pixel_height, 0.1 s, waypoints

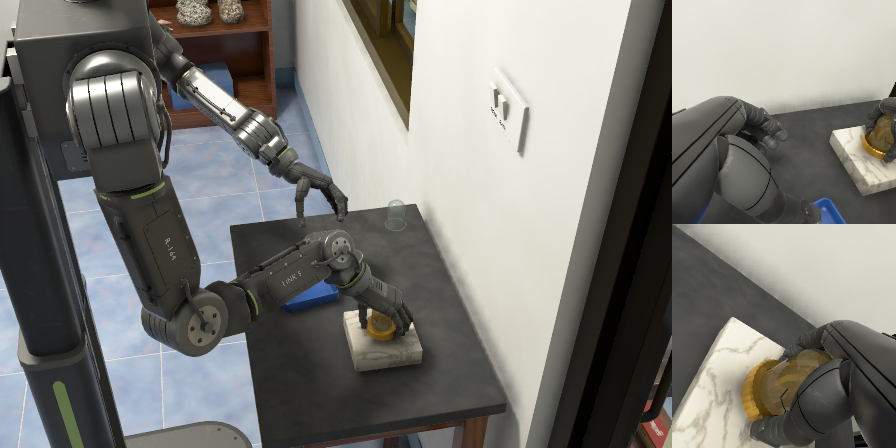R 84 1038 1029, 0 100 -1, 100 0 -5, 49, tips 13 8 105, 18 70 105, 3 70 105, -11 65 102, -23 67 92. L -25 940 1210, 16 73 -66, -97 0 -24, 62, tips 13 -2 105, 18 -76 105, 3 -77 105, -10 -77 102, -24 -79 90. Base. Camera 1088, 0 62 79, 100 0 0

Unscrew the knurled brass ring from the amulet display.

R382324050501390501486t501527494i498486498m500492499r500500500l500500500 L322218149500500499501t500500500i500500500m500500500r500500500 B500499500
